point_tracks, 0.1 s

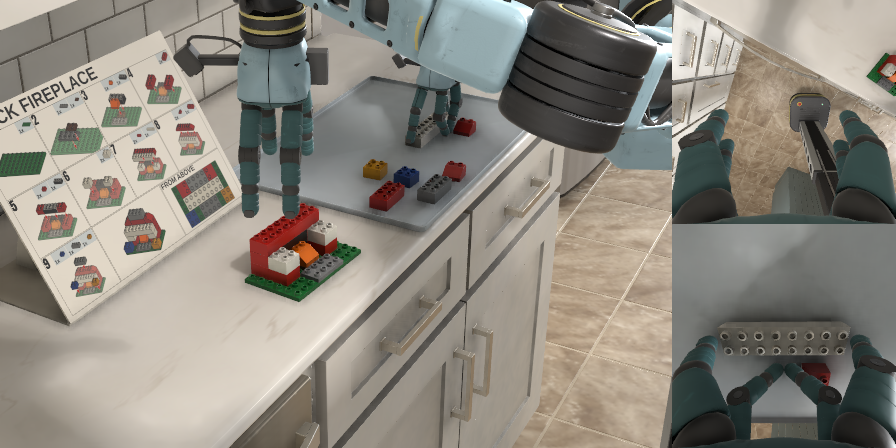R 185 -179 1949, 2 88 48, 49 -43 76, 112, tips 19 -75 127, 19 75 127, -19 8 131, -19 -8 131. L -54 -50 1029, 2 88 48, 8 -48 87, 112, tips 19 66 131, 19 -66 131, -19 -66 131, -19 66 131. Base. Camera 1726, -1 -88 -48
0: (438.8, 61.6, 1.891)
1: (421.4, 137.5, 1.899)
2: (451.7, 111.7, 1.999)
3: (0.019, -0.075, 0.127)
4: (0.019, 0.075, 0.127)
5: (-0.019, 0.008, 0.131)
6: (-0.019, -0.008, 0.131)
10: (273.1, 51.2, 0.971)
11: (286.8, 141.8, 1.086)
12: (269.3, 202.4, 0.971)
13: (0.019, 0.066, 0.131)
14: (0.019, -0.066, 0.131)
15: (-0.019, -0.066, 0.131)
16: (-0.019, 0.066, 0.131)
base: (0.000, 0.000, 0.000)

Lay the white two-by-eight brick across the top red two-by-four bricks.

0: (438.6, 63.0, 1.892)
1: (421.1, 138.9, 1.900)
2: (451.4, 112.9, 2.000)
3: (0.018, -0.075, 0.127)
10: (273.2, 51.3, 0.971)
11: (287.0, 141.8, 1.086)
12: (269.5, 202.5, 0.971)
